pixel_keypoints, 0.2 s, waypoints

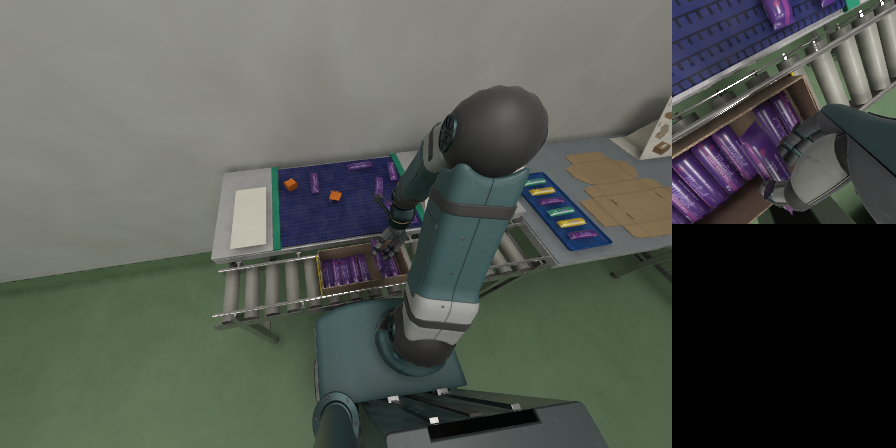R 148 101 760, -57 76 32, 71 27 65, 29, tips 15 24 124, 21 67 126, 4 67 125. Base. Head -7 56. Camera 1610, 0 -56 -83

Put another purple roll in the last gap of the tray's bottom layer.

R566505506539543513545545500t501515496i499489497m500494498 B500500500
